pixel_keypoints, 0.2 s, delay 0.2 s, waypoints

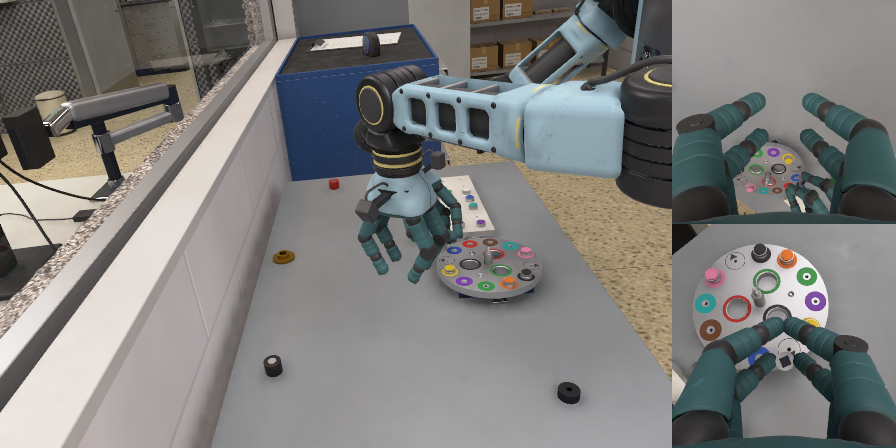R 188 21 913, 53 85 -9, -73 39 -56, 0, tips 19 -7 130, 19 7 130, -19 16 131, -19 -14 131. L 91 51 718, 11 89 45, -82 -17 54, 30, tips 18 23 131, 19 -23 131, -19 -22 131, -19 23 131. Base. Camera 531, -11 -88 -46

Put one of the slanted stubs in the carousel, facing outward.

R572440483617522492610530490t500501499i500498499m500495499r500505499 L561431502552550499581561503t500500500i500500500m500500500r500500500 B500500500
